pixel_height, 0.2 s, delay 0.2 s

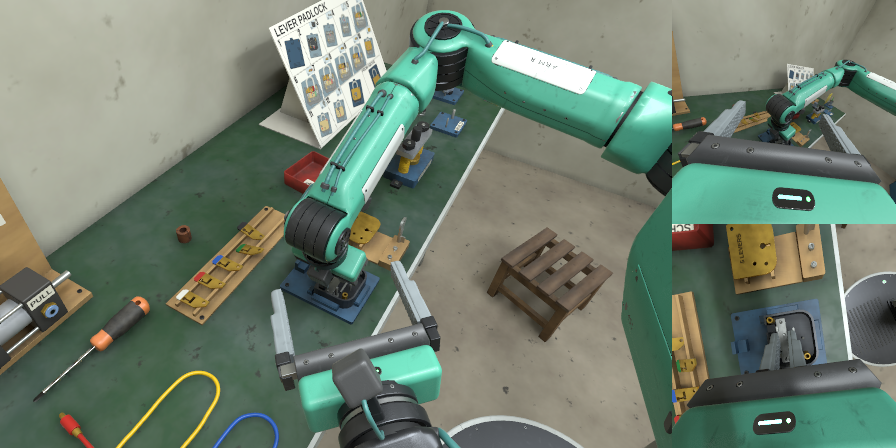R 48 633 522, 20 90 38, 88 0 -47, 13. L 29 360 275, -22 7 97, 96 -15 23, 110. Base. Camera 675, 5 70 71, 100 -7 0

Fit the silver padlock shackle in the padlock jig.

R342231090491473499500 L340290316500500500500
